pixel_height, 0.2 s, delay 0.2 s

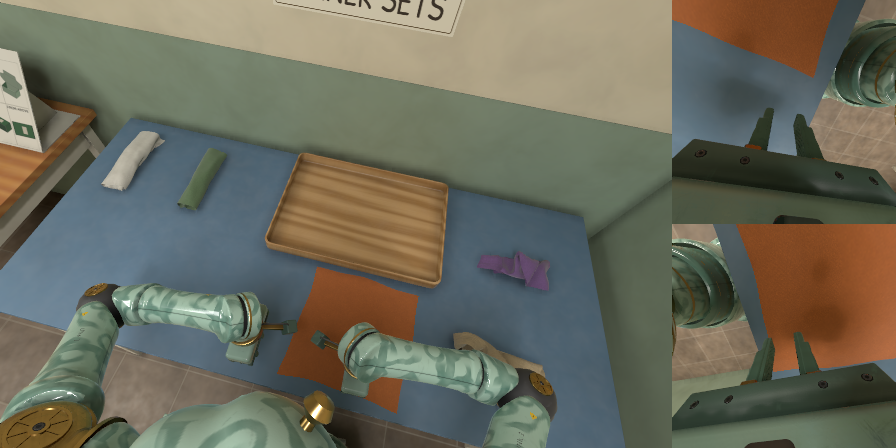R 80 786 118, 0 100 1, 21 -1 98, 28. L -137 789 173, 1 100 1, -20 1 -98, 29. Base. Camera 874, 4 85 53, 100 -5 0

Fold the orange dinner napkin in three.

R352370089500500500500 L255343085500500500500 B490438500
